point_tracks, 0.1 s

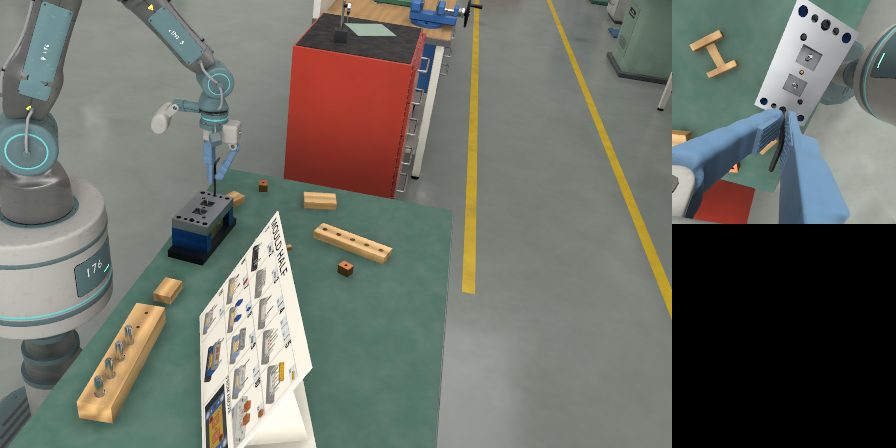R -300 -117 1583, -10 86 51, -99 -14 4, 4. Base. Camera 924, 11 -84 -53
0: (213.6, 130.3, 1.523)
1: (217.9, 176.3, 1.583)
2: (208.5, 174.9, 1.584)
base: (0.000, 0.000, 0.000)

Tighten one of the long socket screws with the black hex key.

0: (214.1, 130.8, 1.523)
1: (217.4, 176.8, 1.583)
2: (209.7, 175.3, 1.585)
